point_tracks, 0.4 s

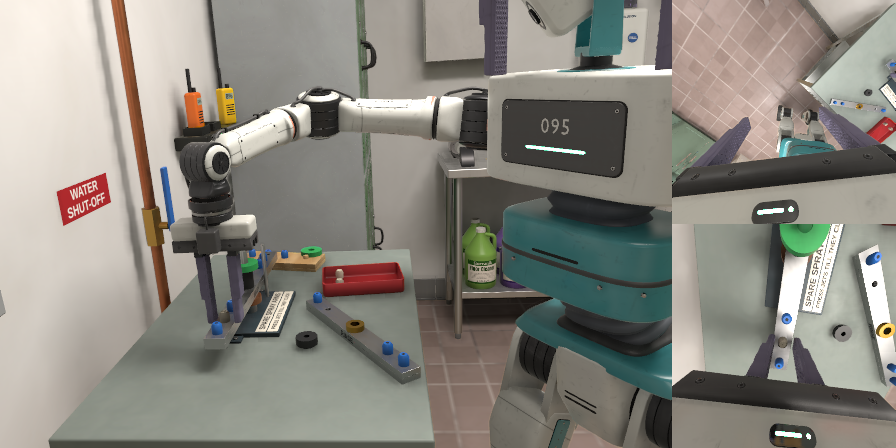R -186 152 928, 7 96 27, 99 -4 -10, 34. L 196 -138 457, 6 96 28, -72 -15 67, 128. Base. Camera 459, -6 -96 -27
0: (215.6, 245.5, 0.895)
1: (209.1, 313.5, 0.931)
2: (240.2, 312.7, 0.925)
10: (581.4, -106.3, 0.423)
11: (490.5, 61.0, 0.506)
12: (673.9, 51.2, 0.407)
base: (0.000, 0.000, 0.000)

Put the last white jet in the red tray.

0: (215.6, 245.3, 0.895)
1: (218.7, 313.1, 0.929)
2: (230.3, 312.8, 0.927)
10: (580.9, -106.2, 0.423)
11: (490.1, 61.0, 0.506)
12: (673.4, 51.2, 0.407)
